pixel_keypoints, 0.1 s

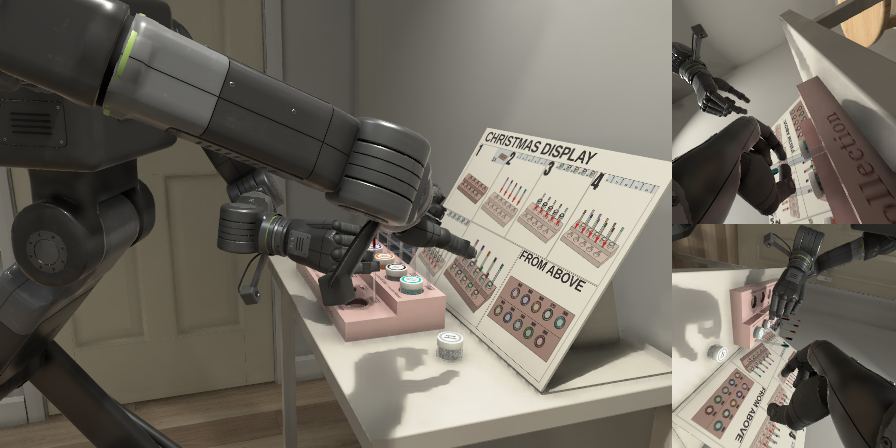R 127 22 640, 77 38 52, -47 -23 85, 25, tips 15 19 125, 15 75 126, 6 43 74, -10 40 66, -21 39 59. L 63 57 843, 95 11 30, -28 -13 95, 0, tips 18 -35 106, 19 -56 108, 7 -44 65, -10 -42 58, -22 -41 52. Base. Camera 367, 0 -96 -26

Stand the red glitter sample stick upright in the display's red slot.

R533465500624536497597519503t500500500i500500500m500500500r500500500l500500500 L464549500t500496498i501503498m500500500r500500500l500500500 B500500500
